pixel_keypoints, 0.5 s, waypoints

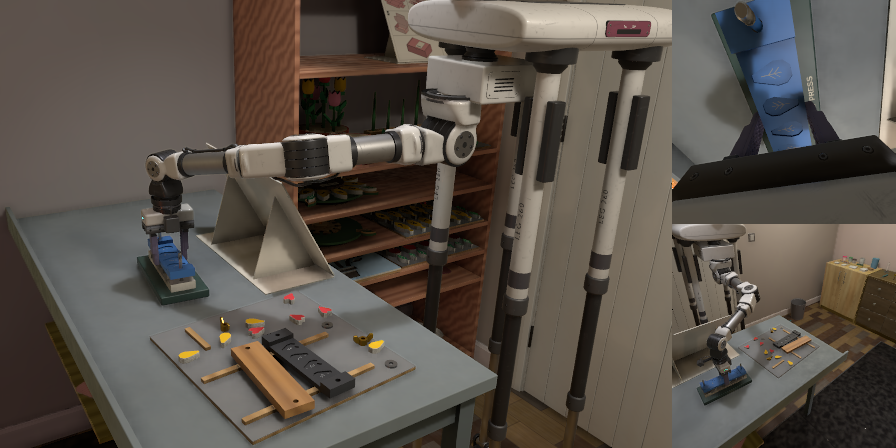R -393 78 1512, -3 94 35, 88 -14 45, 56. Base. Camera 677, 3 -94 -35

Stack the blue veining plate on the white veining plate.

R333484503316560501353551505 B500500500
